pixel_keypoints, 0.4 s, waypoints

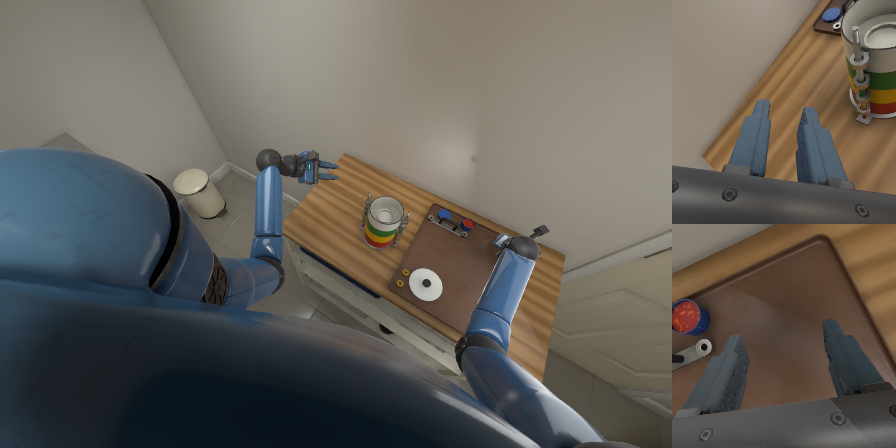R 593 83 842, 44 7 90, 67 64 -37, 64. L -8 -176 816, 82 0 58, -3 100 3, 26. Base. Camera 1754, 0 -50 -86

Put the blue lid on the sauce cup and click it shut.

R675535500 L465414500 B511497531
